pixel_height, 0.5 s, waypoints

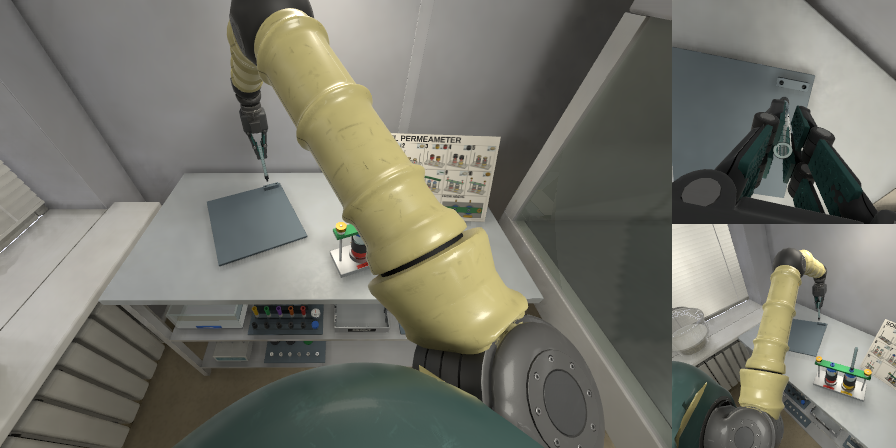R -273 505 867, -1 100 1, 95 1 33, 10. Head -39 45. Camera 705, 0 71 70, 100 0 0

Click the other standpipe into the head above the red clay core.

R290151271499547501490 E501500
